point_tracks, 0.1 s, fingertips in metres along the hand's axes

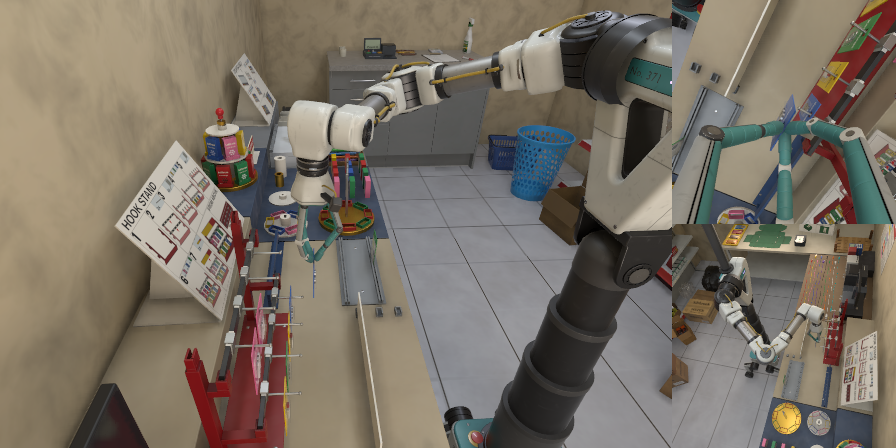R -49 70 843, -3 84 55, -100 1 -6, 0, tips 0 -6 199, 5 4 199, -4 4 199. Base. Camera 760, 0 -83 -55
0: (311.9, 207.5, 0.778)
1: (316.8, 255.2, 0.844)
2: (307.5, 255.3, 0.843)
3 thumb: (0.000, -0.006, 0.199)
4 index: (0.005, 0.004, 0.199)
5 middle: (-0.004, 0.004, 0.199)
base: (0.000, 0.000, 0.000)

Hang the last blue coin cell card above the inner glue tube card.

0: (298.6, 213.2, 0.717)
1: (305.7, 264.1, 0.784)
2: (294.3, 264.2, 0.782)
3 thumb: (0.000, 0.005, 0.195)
4 index: (-0.008, -0.004, 0.193)
5 middle: (0.008, -0.005, 0.193)
